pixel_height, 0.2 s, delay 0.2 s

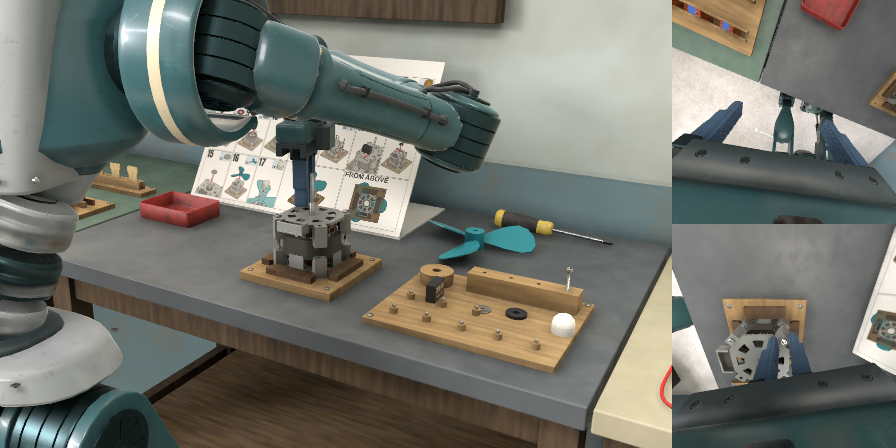R -44 329 1108, 1 100 0, 30 0 96, 16. L -416 190 1143, 0 100 0, 93 0 -35, 110. Base. Camera 435, 0 32 95, 100 -1 0

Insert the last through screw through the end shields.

R310184125500496500506 L058098245
